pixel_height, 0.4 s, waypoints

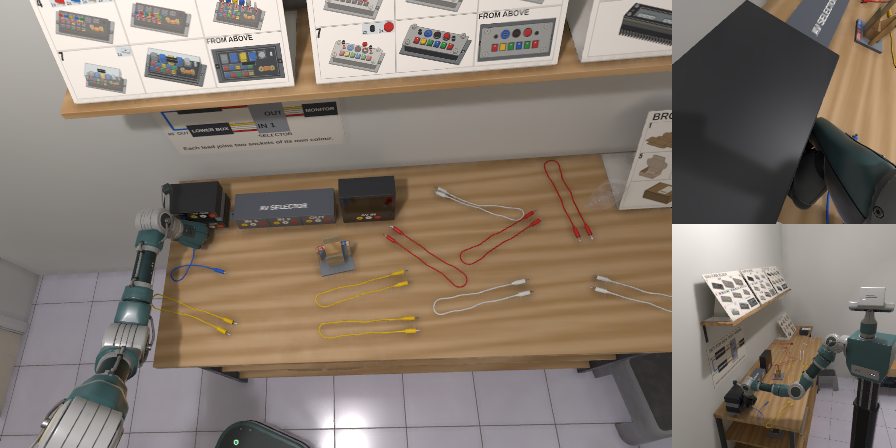R -569 1258 561, -42 89 20, 90 43 1, 0, tips 11 37 105, 19 56 108, 7 45 62, -10 42 56, -22 41 51. Base. Camera 1276, -9 91 42, 100 10 0

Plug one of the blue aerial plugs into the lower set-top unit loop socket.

R192230020501500500500t509520487i505480485m500500500r500500500l501499501 B500500500
